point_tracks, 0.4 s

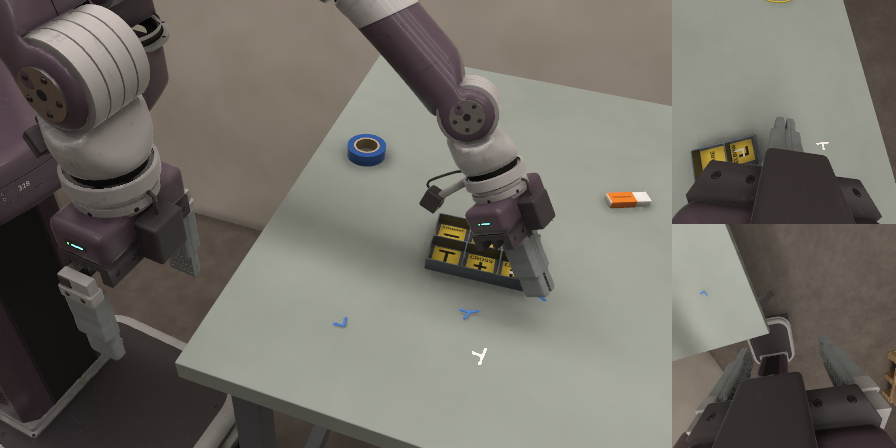R -164 65 565, -2 73 68, -45 60 -66, 94. L 237 70 764, 41 87 27, -64 49 -59, 3. Camera 632, 1 -73 -68
0: (116.7, 192.3, 0.483)
1: (185.9, 256.0, 0.602)
2: (101.0, 345.3, 0.527)
10: (501.1, 192.6, 0.732)
11: (531.8, 288.0, 0.757)
12: (540.7, 277.6, 0.771)

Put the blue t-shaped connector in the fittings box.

0: (117.5, 192.6, 0.483)
1: (186.7, 256.3, 0.602)
2: (101.9, 345.7, 0.527)
10: (446.0, 164.8, 0.752)
11: (474.6, 249.0, 0.804)
12: (479.3, 238.6, 0.817)
